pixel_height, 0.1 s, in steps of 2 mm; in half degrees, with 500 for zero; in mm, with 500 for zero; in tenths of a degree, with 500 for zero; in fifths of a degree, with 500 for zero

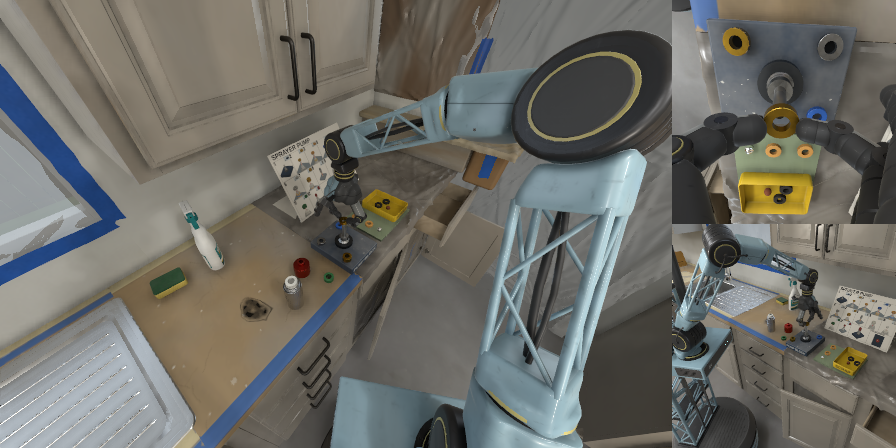R 26 572 613, 1 100 3, -77 -1 64, 25, tips 0 -27 158, 30 96 176, 0 21 161, -30 106 171. Base. Head 10 44. Camera 1640, 0 70 72, 100 0 0

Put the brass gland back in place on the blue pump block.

R343221527500500499485t500507497i500500500m500489495r500502499 B500500500
